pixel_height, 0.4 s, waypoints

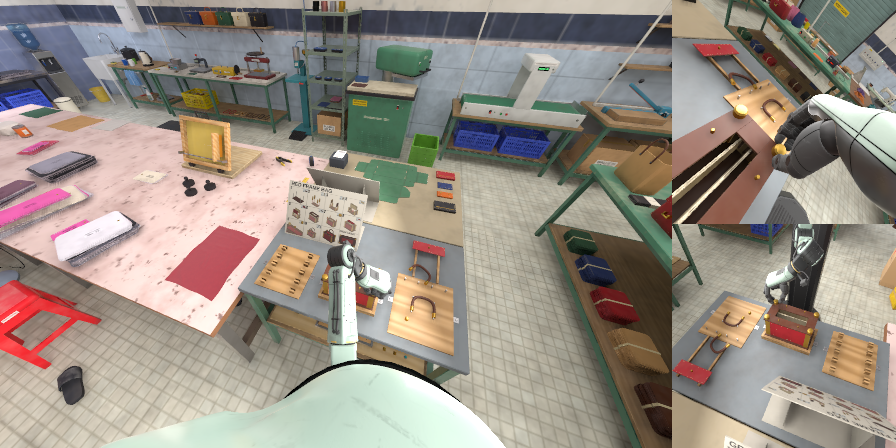R 143 782 409, 1 100 0, 100 -1 -9, 17, tips 19 37 149, 31 74 150, 8 73 150, -14 51 67. Base. Head 23 46. Camera 940, 0 72 70, 100 0 0

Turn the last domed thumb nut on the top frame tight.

R373290158499462501504t500497500i500504500m500504500r500500500 B500500500
